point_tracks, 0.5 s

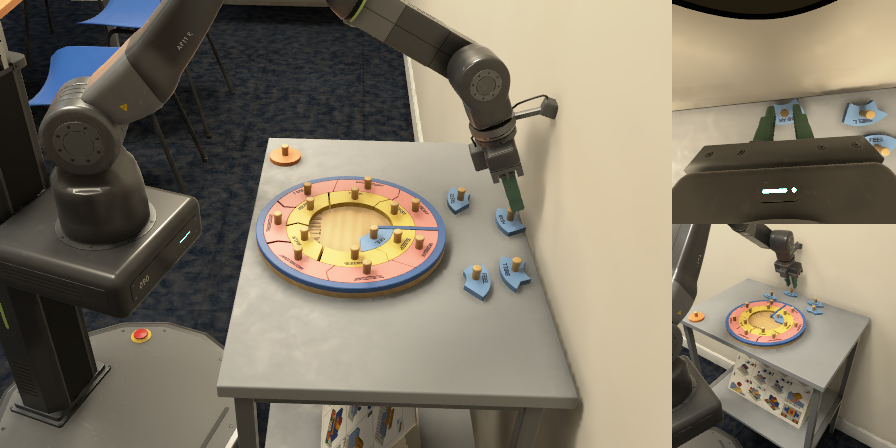R 289 -42 1143, 37 77 53, -5 58 -81, 24. Camera 681, 2 -81 -59
0: (495.3, 135.2, 1.080)
1: (511.5, 189.3, 1.161)
2: (515.8, 204.5, 1.125)

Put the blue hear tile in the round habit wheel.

0: (493.2, 149.7, 1.095)
1: (509.4, 202.1, 1.176)
2: (513.6, 217.5, 1.140)
